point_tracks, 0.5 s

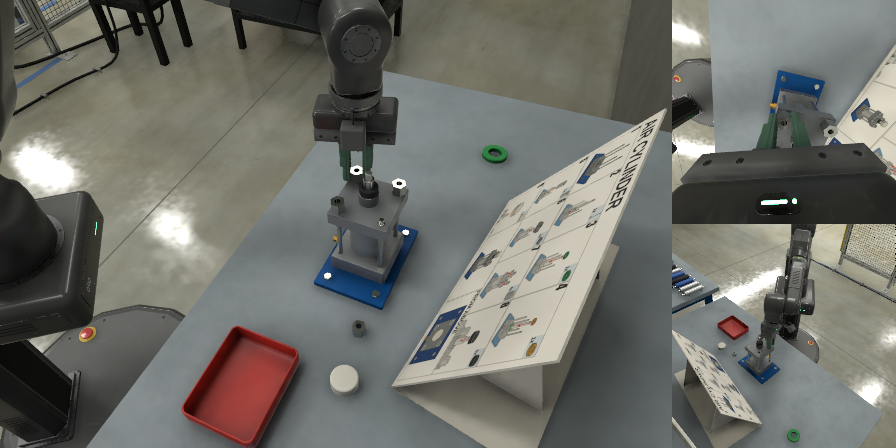R 31 -79 730, 4 66 75, 99 7 -12, 18. Base. Camera 660, -4 -65 -76
0: (354.7, 103.6, 0.640)
1: (343.2, 169.8, 0.733)
2: (368.4, 171.3, 0.728)
base: (0.000, 0.000, 0.000)

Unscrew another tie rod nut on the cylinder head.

0: (354.6, 103.6, 0.640)
1: (352.3, 174.5, 0.725)
2: (359.0, 166.5, 0.736)
